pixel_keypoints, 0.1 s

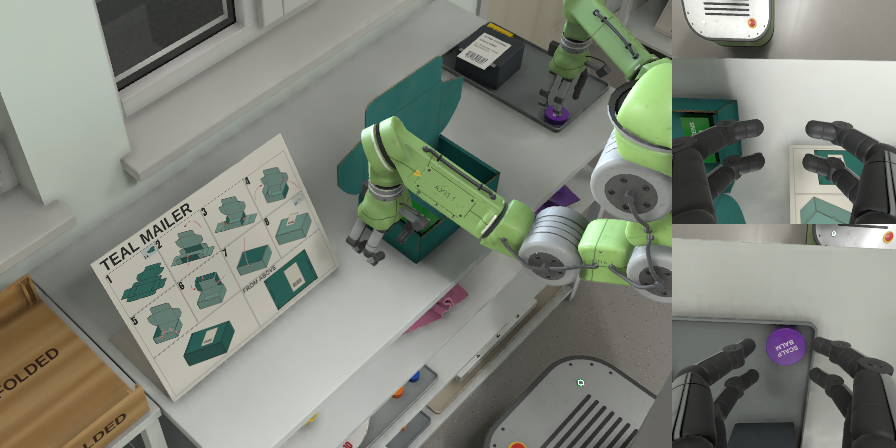R 505 -280 1960, 1 65 76, -64 58 -49, 56, tips 19 -36 147, 18 36 147, -18 35 147, -18 -36 147. L 85 39 1584, 1 65 76, -70 54 -46, 37, tips 18 27 131, 18 -26 131, -18 -26 131, -18 27 131. Base. Camera 1370, 0 -65 -76

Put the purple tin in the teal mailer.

R730265510727315509711339511i500500501m500500500r500500500 L548464500534544499557516501i500499500m500500500r500500500 B500500500
